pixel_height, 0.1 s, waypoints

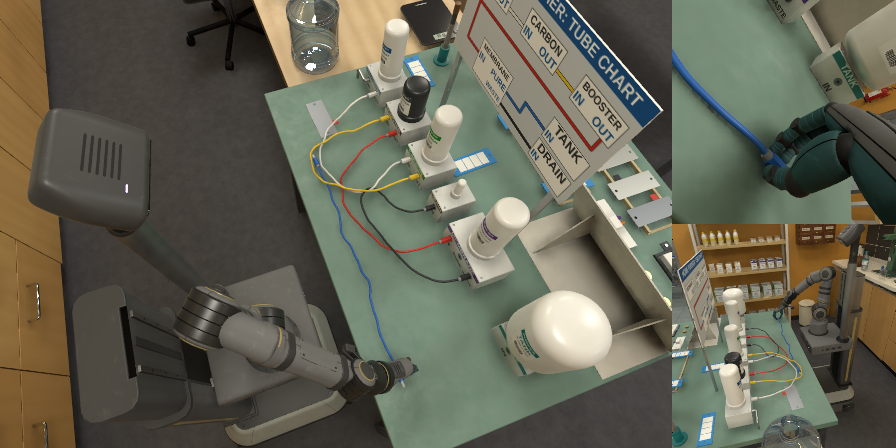R 148 1030 78, 8 99 -12, 94 -4 33, 10, tips 13 29 103, 20 52 105, 5 53 104. Base. Camera 1043, 0 91 41, 100 0 0

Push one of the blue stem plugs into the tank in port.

R397373013500499500490t501513495i499492497m500494498 B500499500
